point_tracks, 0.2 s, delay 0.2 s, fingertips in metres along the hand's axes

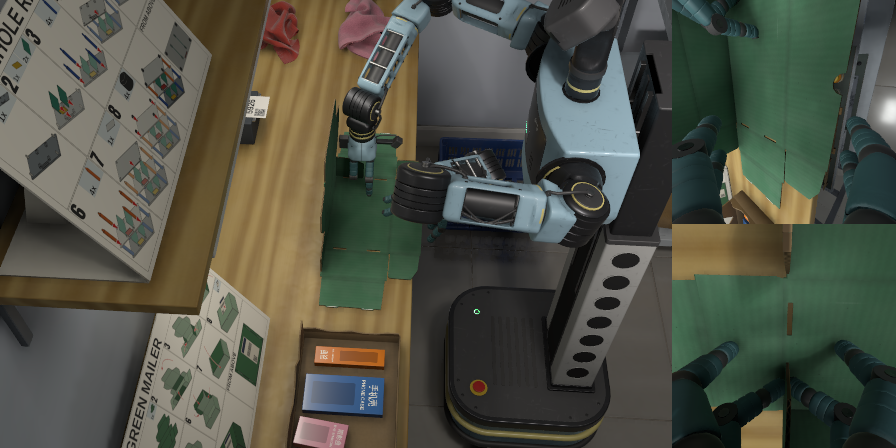R 64 -121 1907, 3 62 78, -8 78 -62, 87, tips 18 -49 130, 19 54 130, -19 9 125, -19 -5 124. L 166 -12 1760, -62 44 65, 78 44 45, 112, tips 19 66 131, 19 -66 131, -19 -66 131, -19 65 131. Base. Camera 2235, -3 -62 -78
0: (361.4, 137.3, 1.813)
1: (363.0, 156.2, 1.940)
2: (360.3, 189.5, 1.874)
3 thumb: (0.018, -0.049, 0.130)
4 index: (0.019, 0.054, 0.130)
5 middle: (-0.019, 0.009, 0.125)
6 ring: (-0.019, -0.005, 0.124)
10: (448.5, 192.4, 1.682)
11: (431.6, 230.6, 1.790)
12: (387.5, 204.4, 1.731)
13 thumb: (0.019, 0.066, 0.131)
14 index: (0.019, -0.066, 0.131)
15 middle: (-0.019, -0.066, 0.131)
16 ring: (-0.019, 0.065, 0.131)
base: (0.000, 0.000, 0.000)

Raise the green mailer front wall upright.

0: (362.5, 140.5, 1.829)
1: (364.1, 159.5, 1.956)
2: (361.2, 192.3, 1.890)
3 thumb: (0.019, -0.051, 0.131)
4 index: (0.019, 0.051, 0.131)
5 middle: (-0.019, -0.006, 0.118)
6 ring: (-0.019, 0.006, 0.118)
10: (445.9, 203.5, 1.694)
11: (427.9, 240.6, 1.801)
12: (385.0, 213.2, 1.742)
14 index: (0.019, -0.065, 0.131)
16 ring: (-0.019, 0.066, 0.131)
